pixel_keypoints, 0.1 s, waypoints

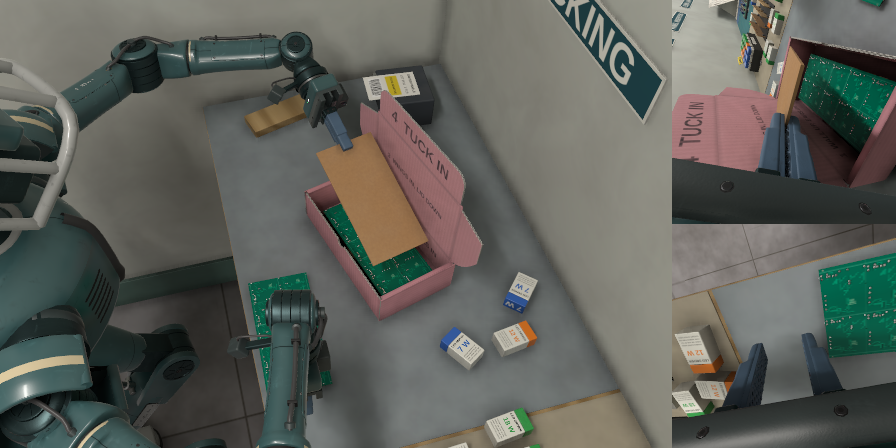R -51 269 1045, 3 72 70, -23 -67 70, 35. L 17 -146 1235, 44 87 -20, -17 31 94, 2. Base. Camera 1821, -1 -61 -80

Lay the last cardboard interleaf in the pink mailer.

R460688501470777500463733500 L479299499507383498509377503 B500500500
